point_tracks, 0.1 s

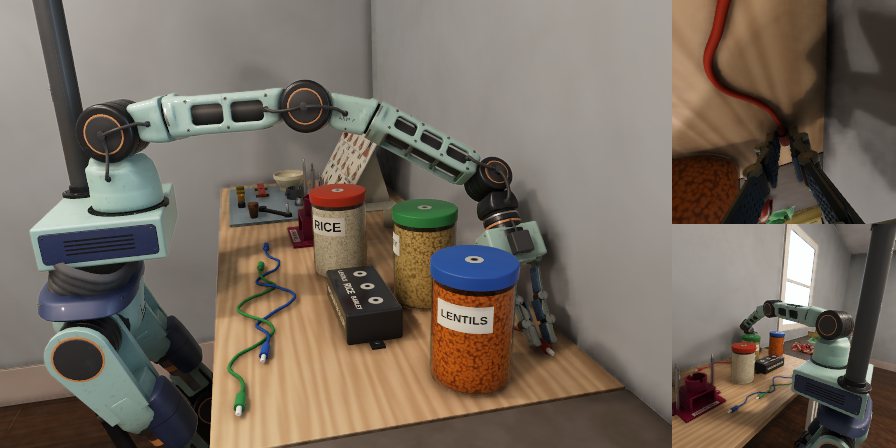R 335 179 878, 21 92 -31, 97 -18 15, 14. Base. Camera 487, -4 -95 -32
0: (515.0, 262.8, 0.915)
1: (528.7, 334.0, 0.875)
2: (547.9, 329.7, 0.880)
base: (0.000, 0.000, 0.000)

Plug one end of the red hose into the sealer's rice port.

0: (514.4, 258.6, 0.914)
1: (532.0, 328.8, 0.876)
2: (543.2, 326.3, 0.878)
